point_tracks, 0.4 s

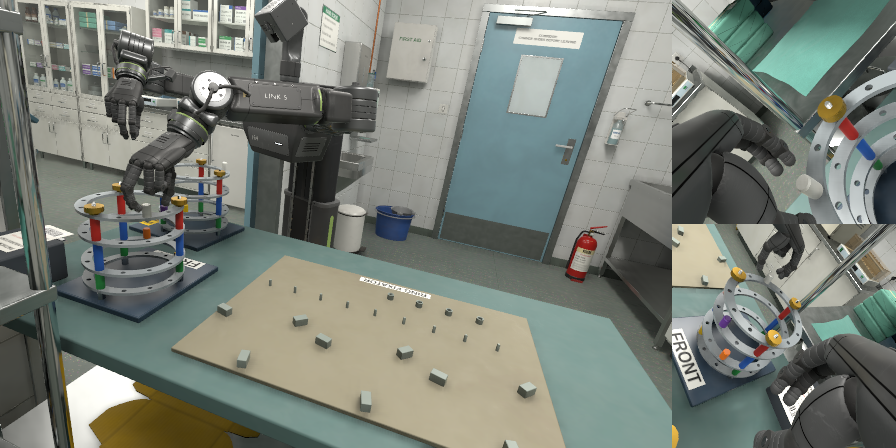R -453 -203 839, -13 94 33, 19 35 -92, 30, tips 13 18 105, 20 61 105, 5 61 105, -8 34 55, -18 33 50. L -302 -37 615, -17 94 29, 50 -18 85, 40, tips 13 -14 104, 20 -66 106, 6 -66 105, -9 -34 55, -18 -33 49. Base. Camera 400, 13 -94 -33
0: (129.0, 74.6, 0.800)
1: (135.1, 130.6, 0.862)
2: (128.2, 133.4, 0.817)
3: (0.013, 0.018, 0.105)
4: (0.020, 0.061, 0.105)
5: (0.005, 0.061, 0.105)
6: (-0.008, 0.034, 0.055)
7: (-0.018, 0.033, 0.050)
10: (152.1, 126.0, 0.580)
11: (166.1, 198.4, 0.640)
12: (132.6, 203.0, 0.590)
13: (0.013, -0.014, 0.104)
14: (0.020, -0.066, 0.106)
15: (0.006, -0.066, 0.105)
16: (-0.009, -0.034, 0.055)
17: (-0.018, -0.033, 0.049)
base: (0.000, 0.000, 0.000)

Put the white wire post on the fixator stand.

0: (129.2, 74.6, 0.800)
1: (135.2, 130.5, 0.862)
2: (128.3, 133.3, 0.817)
4: (0.020, 0.060, 0.105)
6: (-0.008, 0.034, 0.054)
7: (-0.017, 0.033, 0.050)
10: (170.7, 73.2, 0.535)
11: (189.1, 155.8, 0.601)
12: (152.2, 158.8, 0.546)
13: (0.012, -0.010, 0.104)
14: (0.020, -0.068, 0.106)
15: (0.006, -0.069, 0.105)
